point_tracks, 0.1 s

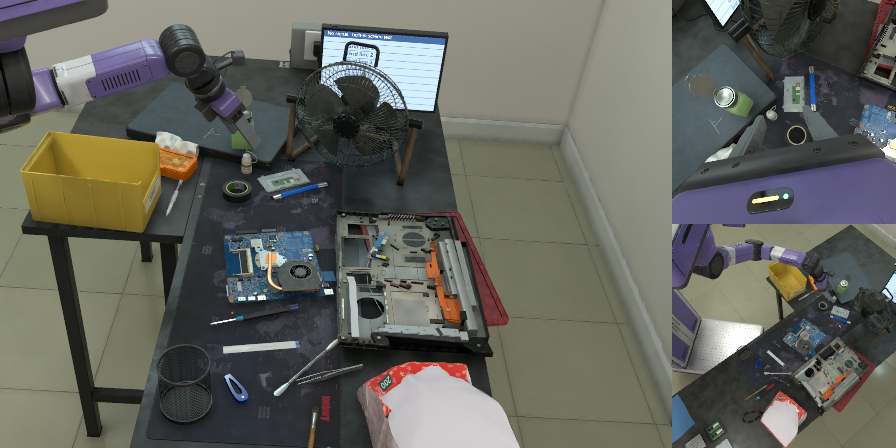R -194 -190 1646, 34 50 80, 65 49 -58, 64. Camera 1020, 7 -78 -62
0: (216.5, 97.5, 1.550)
1: (231.4, 124.8, 1.670)
2: (254.6, 141.5, 1.621)

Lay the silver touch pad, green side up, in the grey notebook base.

0: (232.1, 109.5, 1.582)
1: (249.6, 133.9, 1.702)
2: (270.3, 151.9, 1.650)
